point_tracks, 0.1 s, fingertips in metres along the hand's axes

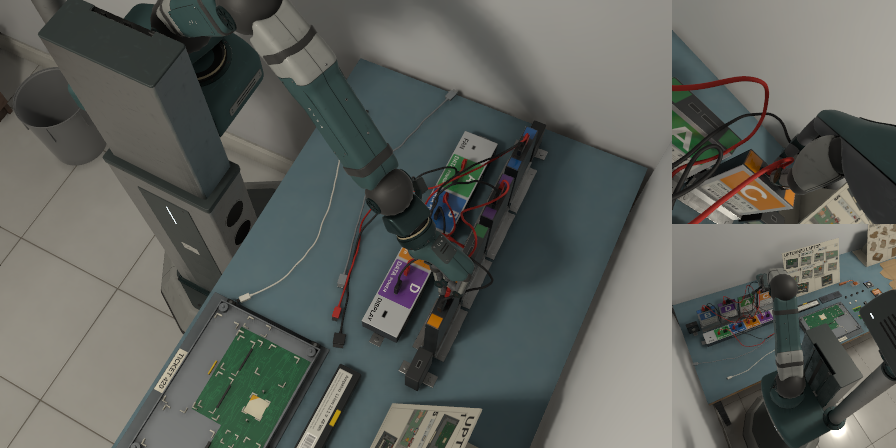R 196 114 1334, 5 62 78, 83 42 -38, 0, tips 12 39 124, 16 56 126, 7 45 63. Base. Camera 1431, -7 -44 -89
0: (452.7, 247.6, 1.240)
1: (442.5, 286.0, 1.338)
2: (452.7, 291.1, 1.330)
3 thumb: (0.012, 0.039, 0.124)
4 index: (0.016, 0.056, 0.126)
5 middle: (0.007, 0.045, 0.063)
base: (0.000, 0.000, 0.000)

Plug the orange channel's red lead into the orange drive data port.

0: (453.2, 247.4, 1.242)
1: (442.8, 286.1, 1.340)
2: (453.0, 291.2, 1.332)
3 thumb: (0.016, 0.051, 0.121)
4 index: (0.018, 0.044, 0.122)
